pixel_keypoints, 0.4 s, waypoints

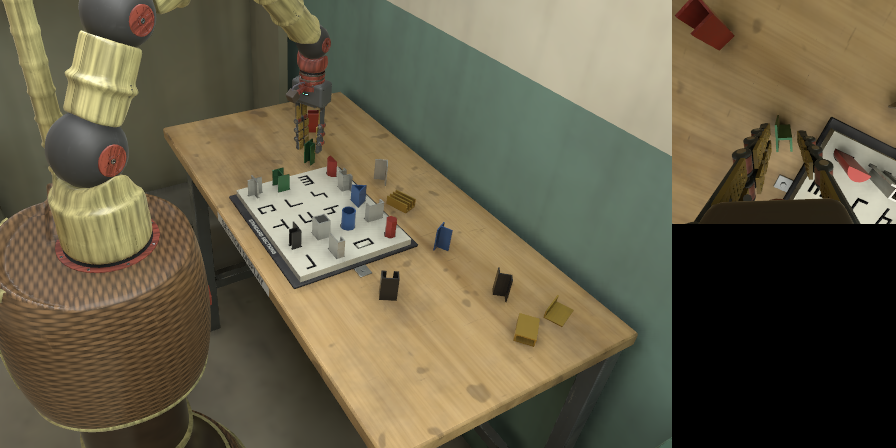R -68 -217 1611, -5 79 61, 85 36 -39, 38. Base. Camera 876, 4 -79 -61

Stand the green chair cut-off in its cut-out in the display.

R475319502469378498478383506
